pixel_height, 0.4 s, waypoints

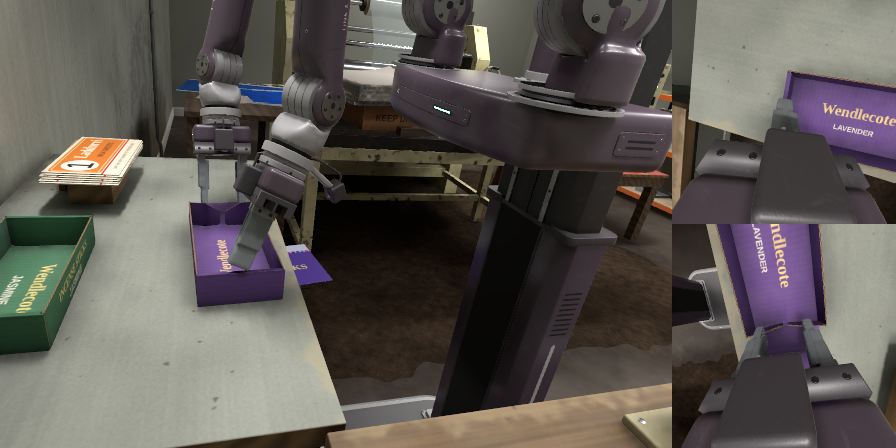R -169 302 744, 11 94 -33, -95 0 -33, 52. L -91 289 510, -33 89 -33, -31 23 92, 0. Base. Camera 357, 5 41 91, 99 -11 0

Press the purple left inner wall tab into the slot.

R223198050501500500501 L240264057499500500501 B500500500
